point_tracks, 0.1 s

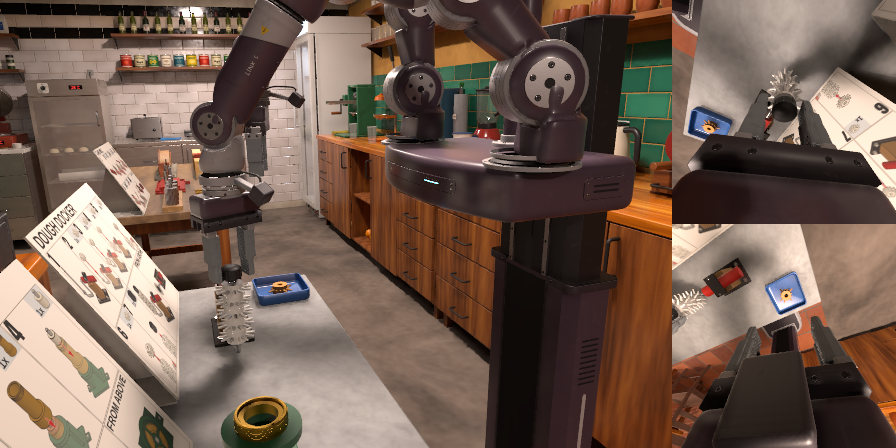R -158 -115 996, 4 97 25, -5 -25 97, 73. L -163 72 762, 3 96 26, -79 19 -59, 44. Base. Camera 420, -3 -97 -26
0: (253.0, 106.3, 0.966)
1: (255.0, 170.0, 0.951)
2: (259.9, 163.7, 1.041)
10: (223.5, 193.4, 0.731)
11: (211.3, 273.9, 0.743)
12: (248.9, 264.0, 0.781)
base: (0.000, 0.000, 0.000)

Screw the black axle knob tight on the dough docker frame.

0: (253.1, 106.2, 0.966)
1: (255.1, 170.0, 0.951)
2: (260.0, 163.7, 1.041)
10: (223.5, 193.3, 0.730)
11: (217.3, 275.8, 0.734)
12: (242.7, 262.2, 0.789)
